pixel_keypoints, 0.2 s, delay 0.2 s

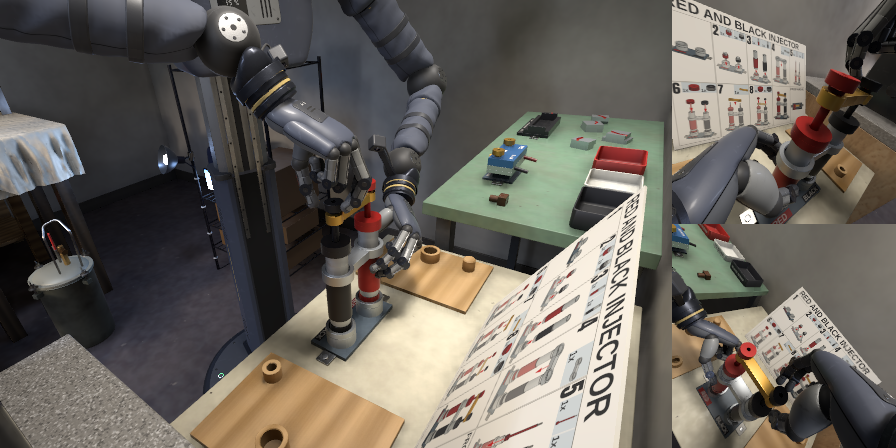R -7 -33 522, 5 88 47, 97 6 -22, 32, tips 14 23 124, 24 71 125, 6 70 125, -10 42 60, -22 41 54. L 57 64 654, -64 76 -12, -57 -36 74, 30, tips 15 -26 124, 24 -70 125, 5 -71 125, -10 -43 56, -22 -42 51. Base. Camera 475, -6 -88 -47

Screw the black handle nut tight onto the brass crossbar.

R489325494474468472515457518t500499500i499499500m500500500r500497504l501498506 L576477503526551496540564513t501465486i498519494m500517494r500501500l500500500 B500500500
